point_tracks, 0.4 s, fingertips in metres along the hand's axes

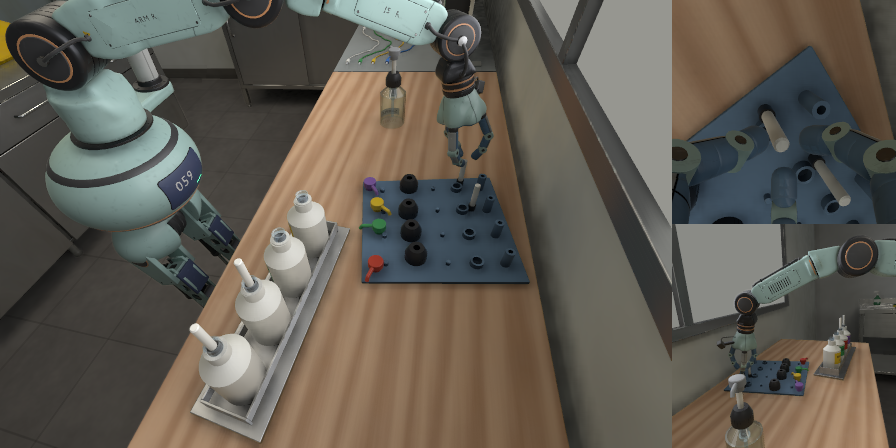R 290 -154 733, 33 72 62, 33 53 -78, 24, tips 0 -20 146, 18 10 146, -18 10 146. Base. Camera 556, -10 -67 -73
0: (459.2, 104.3, 0.659)
1: (457.9, 150.9, 0.751)
2: (470.4, 158.1, 0.716)
3 thumb: (0.000, -0.020, 0.146)
4 index: (0.018, 0.010, 0.146)
5 middle: (-0.018, 0.010, 0.146)
base: (0.000, 0.000, 0.000)

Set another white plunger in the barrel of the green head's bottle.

0: (457.8, 112.5, 0.673)
1: (458.5, 158.4, 0.759)
2: (467.2, 163.6, 0.734)
3 thumb: (0.000, -0.013, 0.146)
4 index: (0.011, 0.007, 0.146)
5 middle: (-0.013, 0.007, 0.146)
